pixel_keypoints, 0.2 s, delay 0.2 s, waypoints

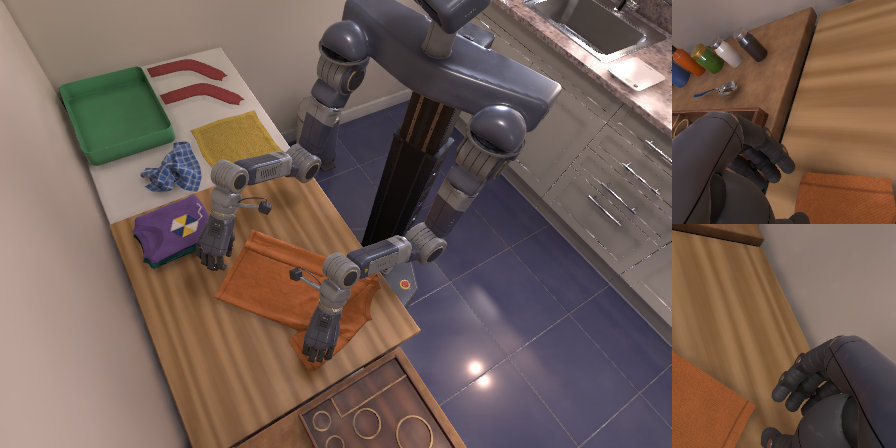R -293 92 1091, -9 54 84, -31 79 -53, 23, tips 15 30 124, 21 67 125, 4 67 125, -12 68 122, -27 70 109. L -57 304 1059, -9 54 83, 31 -78 54, 34, tips 15 -22 124, 21 -72 126, 4 -72 125, -13 -72 122, -28 -74 109. Base. Camera 1945, 10 -54 -84

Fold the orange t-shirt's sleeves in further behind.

R380546525391565524382589520t500496500i500499500m500500500r500500500l500500500 L477659518479665518471698515t500501500i500500500m500501500r500500500l500500500 B500500500
